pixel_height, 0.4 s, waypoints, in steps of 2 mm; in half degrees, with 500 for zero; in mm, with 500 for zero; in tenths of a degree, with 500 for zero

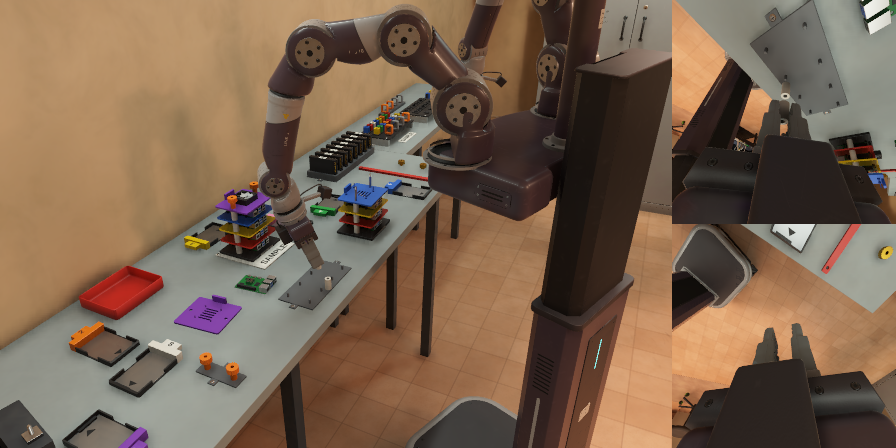R 362 536 1578, 0 100 0, -20 0 98, 21. L -72 661 1075, 32 94 11, -34 0 94, 14. Base. Camera 1604, -2 47 88, 100 4 0

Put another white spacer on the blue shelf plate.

R466126534500500500500 L332204505500502499486
